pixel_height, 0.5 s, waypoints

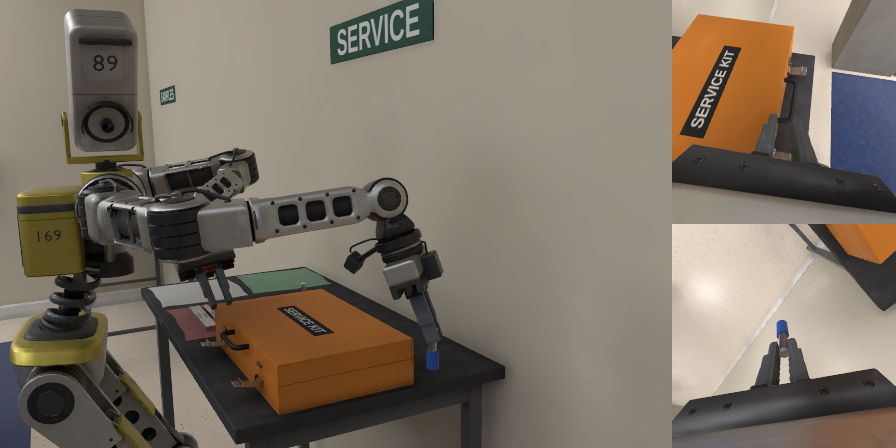R 134 303 880, 33 94 -9, 28 0 96, 12. L -231 322 1153, 39 71 -59, -89 14 -43, 20. Base. Camera 450, 0 16 99, 100 3 0

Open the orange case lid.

R431331147500500500488 L221325088498500499500
